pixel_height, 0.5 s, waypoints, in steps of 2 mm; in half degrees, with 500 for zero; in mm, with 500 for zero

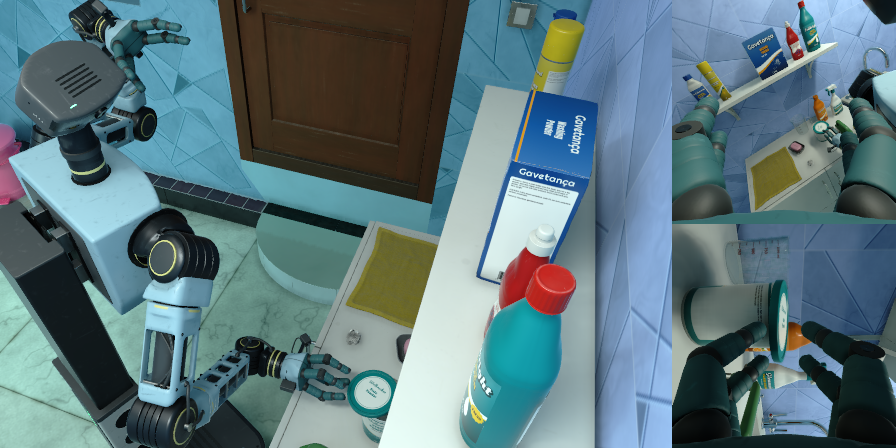R 23 1045 578, 95 -2 -31, -2 -100 1, 30, tips 19 -23 131, 19 23 131, -19 23 131, -19 -23 131. L -347 495 975, 77 7 -63, -60 42 -69, 112, tips 19 66 131, 19 -66 131, -19 -66 131, -19 66 131. Camera 2024, 1 70 72, 100 -1 0

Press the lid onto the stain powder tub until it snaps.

R348380497503500510501t500500500i500501500m500500500r500500500 L157056764
